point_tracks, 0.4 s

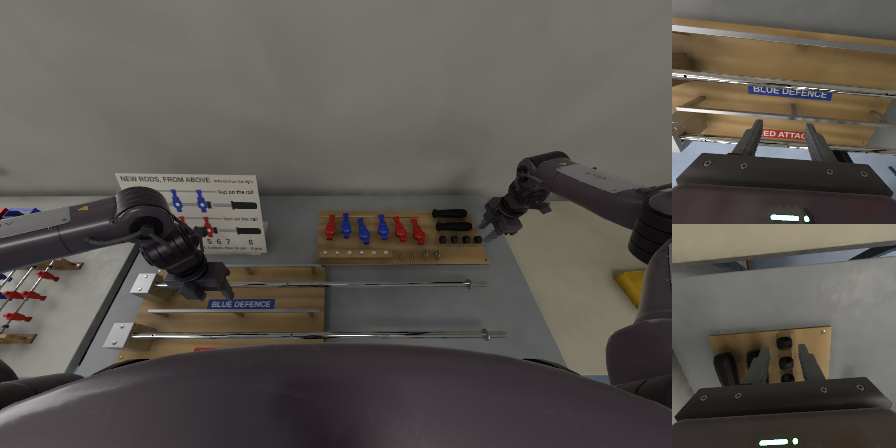R 497 29 767, 0 56 83, 0 83 -56, 40. L -298 177 570, 0 66 75, 100 0 0, 60. Base. Head 0 56. Camera 712, 0 -56 -83
0: (506.5, 210.0, 0.667)
1: (481.0, 224.2, 0.784)
2: (487.6, 239.6, 0.750)
10: (192.2, 269.9, 0.480)
11: (230.9, 294.5, 0.570)
12: (198.8, 294.6, 0.570)
base: (0.000, 0.000, 0.000)
head: (0.000, 0.977)

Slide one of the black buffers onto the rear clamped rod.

0: (502.7, 214.4, 0.683)
1: (478.3, 227.7, 0.799)
2: (484.7, 242.9, 0.766)
10: (192.3, 269.6, 0.481)
11: (231.0, 294.3, 0.571)
12: (198.9, 294.4, 0.571)
head: (0.001, 0.975)
